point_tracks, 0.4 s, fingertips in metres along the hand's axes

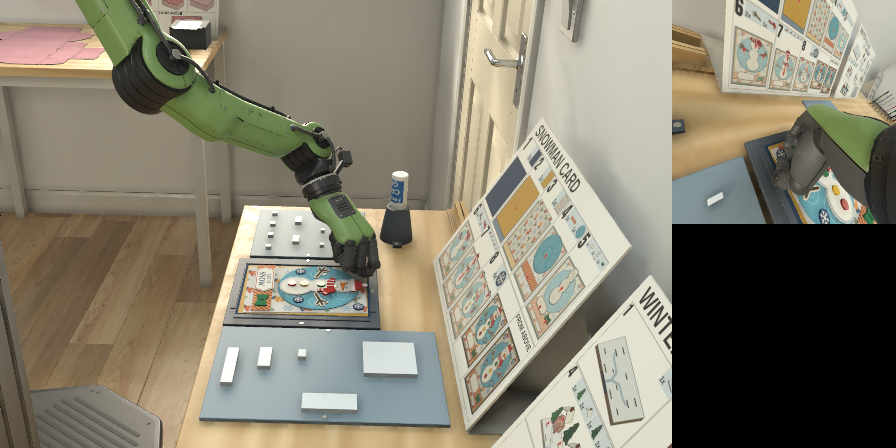R 30 83 1273, 1 91 41, 62 32 -72, 7, tips 18 30 107, 18 61 108, 7 44 68, -10 41 61. Base. Camera 645, 2 -89 -45
0: (352.8, 206.1, 1.223)
1: (347.8, 270.5, 1.283)
2: (358.4, 276.5, 1.263)
3 thumb: (0.018, 0.030, 0.107)
4 index: (0.018, 0.061, 0.108)
5 middle: (0.007, 0.044, 0.068)
6 ring: (-0.010, 0.041, 0.061)
base: (0.000, 0.000, 0.000)

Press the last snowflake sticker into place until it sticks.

0: (352.5, 205.4, 1.223)
1: (346.6, 269.3, 1.284)
2: (359.0, 276.3, 1.262)
3 thumb: (0.018, 0.029, 0.107)
4 index: (0.018, 0.065, 0.108)
5 middle: (0.007, 0.044, 0.070)
6 ring: (-0.010, 0.040, 0.064)
